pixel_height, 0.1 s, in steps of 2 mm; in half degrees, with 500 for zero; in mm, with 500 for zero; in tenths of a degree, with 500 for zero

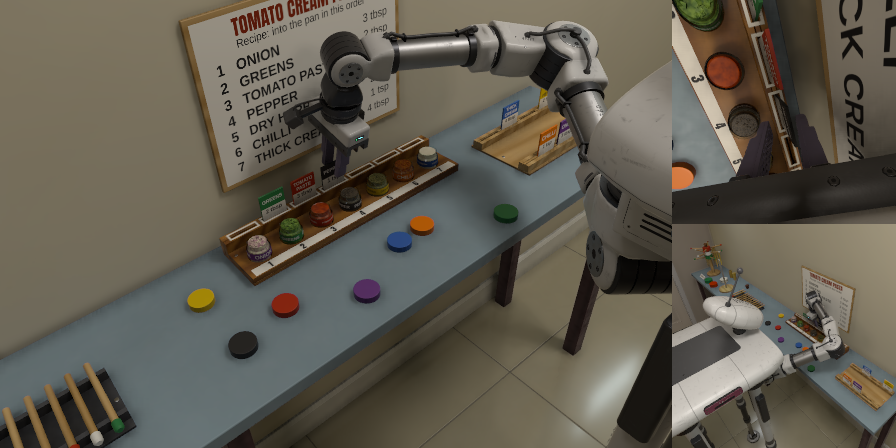R -50 571 872, -16 97 20, -59 -26 77, 27. Base. Camera 1379, -5 63 77, 100 8 0

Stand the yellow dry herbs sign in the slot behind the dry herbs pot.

R339153413500500500500 B500500500
